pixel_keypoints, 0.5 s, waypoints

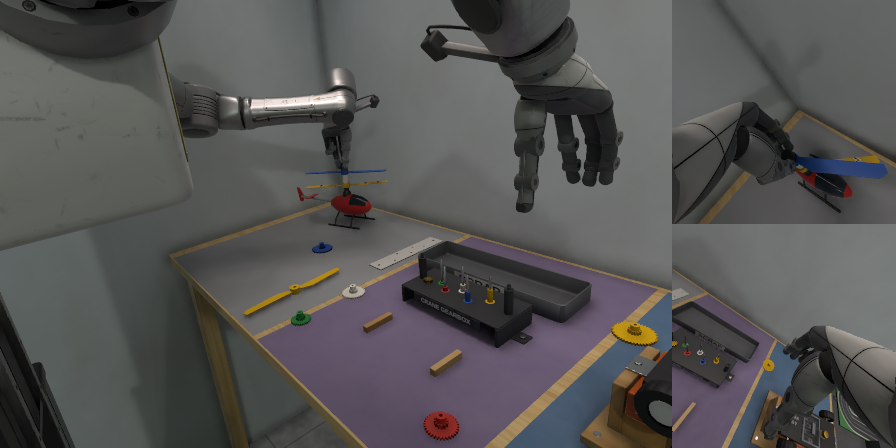R 243 -43 477, 12 93 34, 83 -28 49, 104, tips 9 -10 133, 25 112 135, 7 113 135, -11 113 131. L 21 -168 1184, 13 93 34, 29 29 -91, 11, tips 16 -36 134, 25 -64 135, 7 -62 135, -11 -46 61. Base. Camera 424, -12 -93 -34

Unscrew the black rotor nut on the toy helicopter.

R720274500680462501744423501 L502343499512409501502407498t500501500i500500499m500500500r500500500 B500500500
